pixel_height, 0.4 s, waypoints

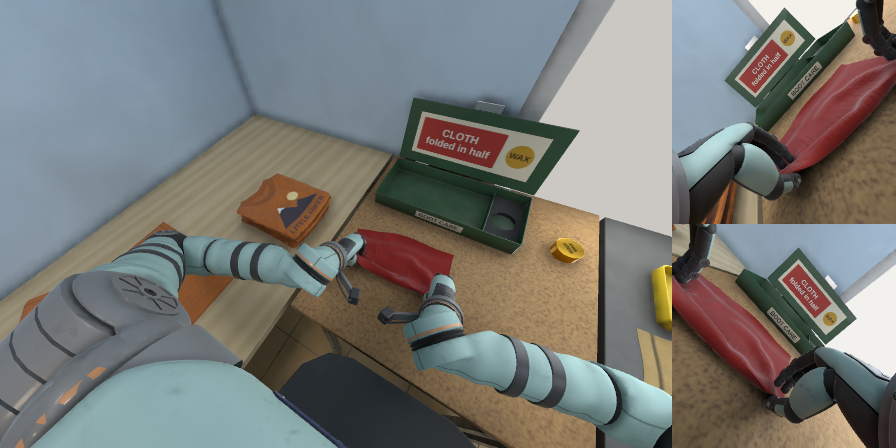R 165 523 185, 10 98 16, 52 -19 83, 15, tips 13 26 104, 18 53 105, 4 54 105. L 6 522 286, 11 98 17, -51 20 -83, 15, tips 13 -26 104, 18 -53 105, 3 -54 105. Base. Camera 547, -7 80 59, 100 8 0

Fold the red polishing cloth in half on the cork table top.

R432297033496500503508t500495500i500504500m500503500 L354256035495500503508t500504500i500496500m500497500 B500500500
